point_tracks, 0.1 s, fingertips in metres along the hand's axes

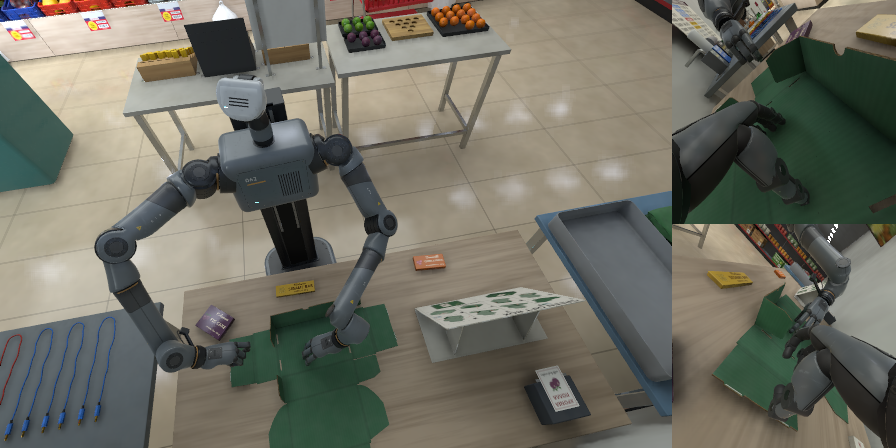R -328 444 1083, 23 58 78, 95 -31 -4, 26, tips 18 18 108, 27 76 109, 6 44 75, -13 40 67. L -45 434 1129, 1 58 82, 97 -21 13, 96, tips 17 12 122, 29 -106 123, 6 -107 125, -18 -107 121. Base. Camera 1975, -4 -55 -83
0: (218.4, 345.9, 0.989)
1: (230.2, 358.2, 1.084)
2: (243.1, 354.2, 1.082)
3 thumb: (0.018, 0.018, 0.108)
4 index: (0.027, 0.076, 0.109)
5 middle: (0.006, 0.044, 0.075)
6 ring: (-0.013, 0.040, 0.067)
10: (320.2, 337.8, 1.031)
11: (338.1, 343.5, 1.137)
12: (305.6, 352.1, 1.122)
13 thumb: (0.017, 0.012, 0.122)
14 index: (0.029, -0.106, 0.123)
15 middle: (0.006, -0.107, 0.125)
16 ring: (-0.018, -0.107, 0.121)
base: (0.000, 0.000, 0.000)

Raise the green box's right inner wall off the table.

0: (210.3, 351.1, 0.997)
1: (224.7, 362.2, 1.093)
2: (237.3, 358.0, 1.089)
3 thumb: (0.018, 0.017, 0.108)
10: (321.2, 339.4, 1.050)
11: (338.2, 344.0, 1.156)
12: (308.9, 352.0, 1.144)
13 thumb: (0.018, 0.008, 0.123)
15 middle: (0.006, -0.096, 0.127)
